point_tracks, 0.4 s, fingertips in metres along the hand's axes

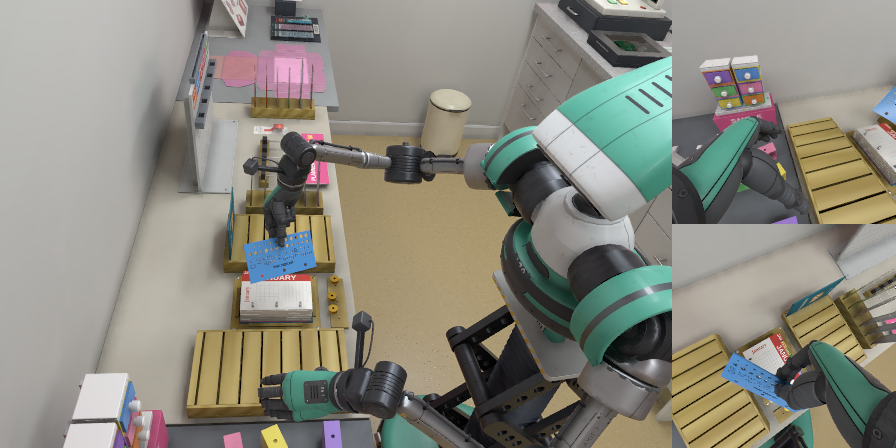R -127 38 1193, 9 99 10, -53 -4 85, 0, tips 15 40 124, 24 52 126, 7 53 125, -10 42 56, -22 41 52. L -66 279 939, -17 26 95, 98 -4 18, 96, tips 15 12 123, 21 -106 124, 4 -106 125, -13 -107 122, -28 -104 102. Base. Camera 1001, 9 -75 -65
0: (272.7, 186.6, 1.180)
1: (280.4, 240.3, 1.184)
2: (276.5, 239.7, 1.201)
3 thumb: (0.015, 0.040, 0.124)
4 index: (0.024, 0.052, 0.126)
5 middle: (0.007, 0.053, 0.125)
6 ring: (-0.010, 0.042, 0.056)
7 little: (-0.022, 0.041, 0.052)
10: (305.7, 383.0, 0.825)
11: (330.2, 378.0, 0.950)
12: (264.8, 384.1, 0.929)
13 thumb: (0.015, 0.012, 0.123)
14 index: (0.021, -0.106, 0.124)
15 middle: (0.004, -0.106, 0.125)
16 ring: (-0.013, -0.107, 0.122)
17 little: (-0.028, -0.104, 0.102)
base: (0.000, 0.000, 0.000)

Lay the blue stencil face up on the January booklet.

0: (273.9, 202.8, 1.225)
1: (277.2, 254.9, 1.207)
2: (275.7, 255.1, 1.227)
3 thumb: (0.018, 0.056, 0.118)
4 index: (0.021, 0.043, 0.122)
5 middle: (0.006, 0.046, 0.121)
6 ring: (-0.010, 0.043, 0.056)
7 little: (-0.022, 0.041, 0.051)
10: (305.9, 383.0, 0.826)
11: (330.4, 378.0, 0.950)
12: (265.0, 384.0, 0.929)
